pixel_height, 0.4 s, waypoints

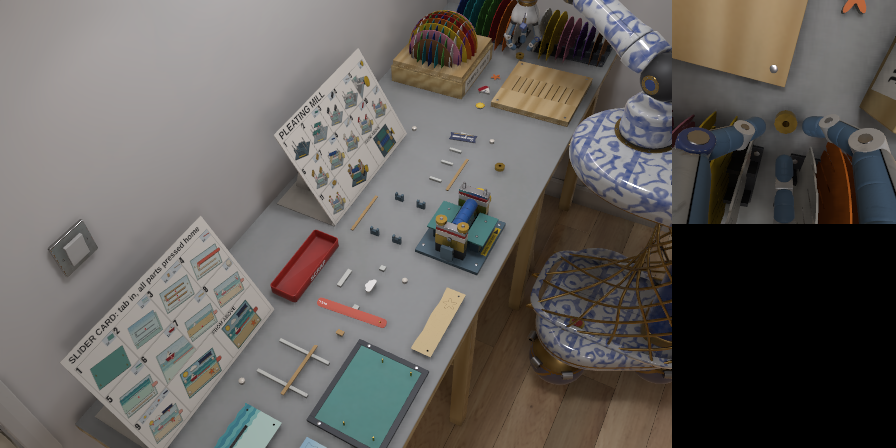R 501 1234 1892, 0 100 -1, -69 1 73, 40, tips 0 -28 146, 24 14 147, -24 14 147. Base. Camera 1290, -7 73 68, 100 9 0

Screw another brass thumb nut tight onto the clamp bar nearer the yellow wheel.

R519053015501500501499i500500500m500500500 B500500500
